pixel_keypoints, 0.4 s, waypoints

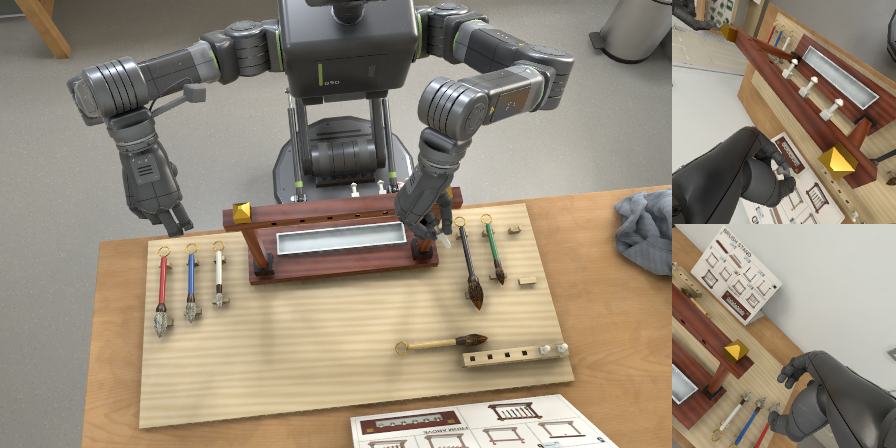R -258 -23 855, 1 40 91, 28 88 -39, 40, tips 15 19 124, 24 75 125, 6 74 125, -10 40 66, -21 39 59. L 164 12 834, 51 67 54, 86 -42 -29, 2, tips 15 -34 124, 16 -57 125, 7 -45 63, -10 -42 56, -22 -42 51. Base. Camera 1090, -2 -41 -91

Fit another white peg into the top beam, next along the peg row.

R320425500341455500347502500t500500500i500499500r500500500l499501500 L521352551557449501549454506t502487496i502512495m500500500r500500500l501501501 B500500500
